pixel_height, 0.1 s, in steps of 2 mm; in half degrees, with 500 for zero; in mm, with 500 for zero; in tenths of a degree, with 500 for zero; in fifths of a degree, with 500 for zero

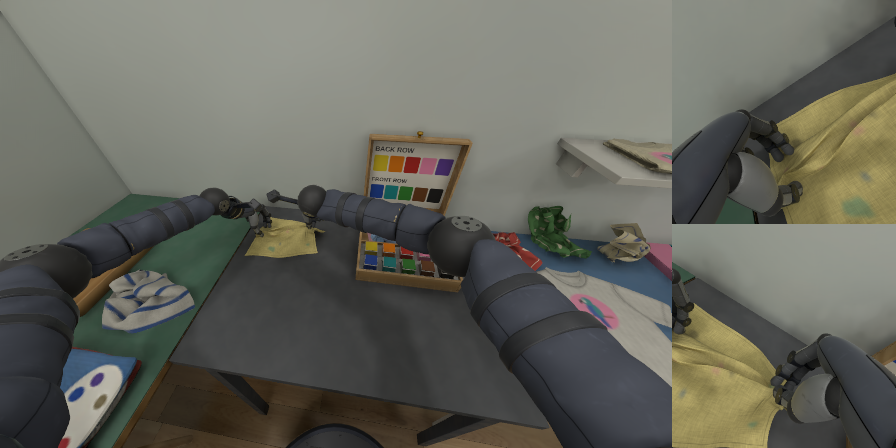R -84 495 541, -15 99 6, 12 -4 99, 0, tips 17 47 121, 24 58 126, 6 55 124, -10 43 55, -22 42 50. L -251 540 576, 16 99 -2, -20 1 -98, 30, tips 15 -24 124, 24 -69 125, 7 -69 125, -10 -40 66, -21 -39 60. Base. Head 5 42. Camera 1371, 0 67 74, 100 0 0

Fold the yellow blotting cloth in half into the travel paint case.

R309225438t500507497i498491497m500495498r500500500l500500500 L264230411500500500501t500500500i500500500m500500500r500500500l500500500 B500500500 E500500
